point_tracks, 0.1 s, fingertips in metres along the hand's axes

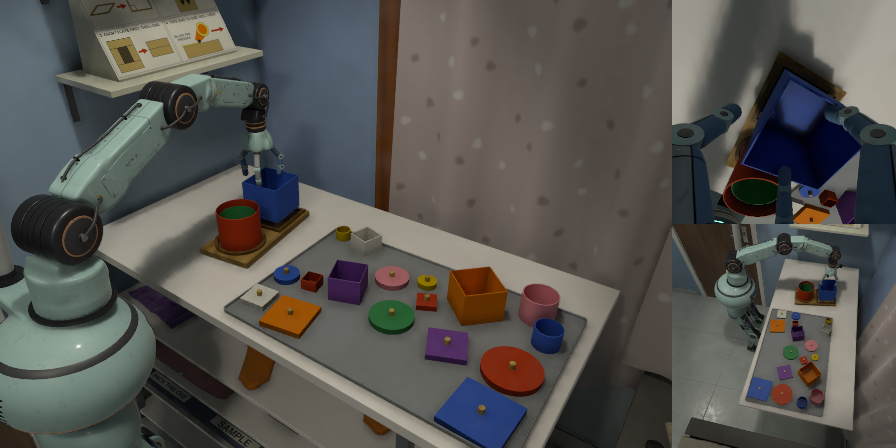R -230 -150 1654, 3 86 51, 87 22 -44, 103, tips 0 -61 147, 51 30 147, -51 30 147. Base. Camera 862, -2 -86 -51
0: (256.4, 137.6, 1.593)
1: (244.6, 170.7, 1.681)
2: (277.0, 178.0, 1.627)
3 thumb: (0.000, -0.061, 0.147)
4 index: (0.051, 0.030, 0.147)
5 middle: (-0.051, 0.030, 0.147)
base: (0.000, 0.000, 0.000)

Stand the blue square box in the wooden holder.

0: (256.0, 137.1, 1.595)
1: (240.3, 169.1, 1.690)
2: (280.7, 178.4, 1.623)
4 index: (0.074, 0.034, 0.142)
5 middle: (-0.075, 0.035, 0.142)
